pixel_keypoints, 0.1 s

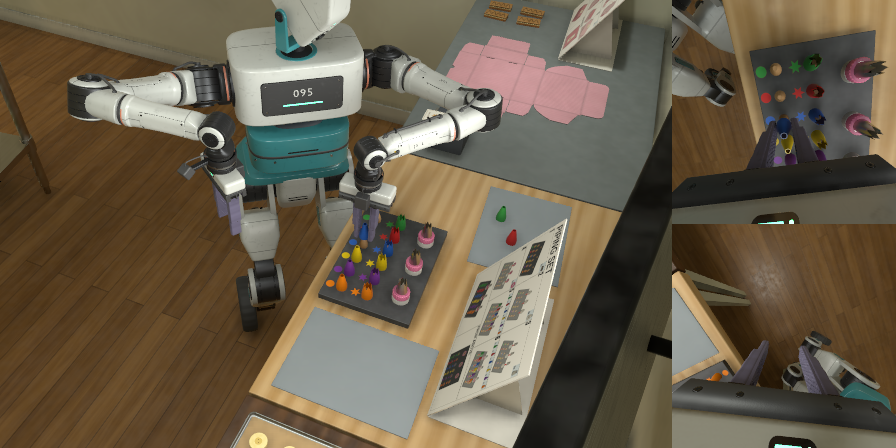R -248 -9 1473, -2 70 71, -53 -61 58, 57. L 72 23 1603, -2 70 71, 92 29 -26, 26. Base. Camera 1223, 2 -70 -71

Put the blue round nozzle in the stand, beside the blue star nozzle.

R388435500 L530463502531515504524512500 B500500500
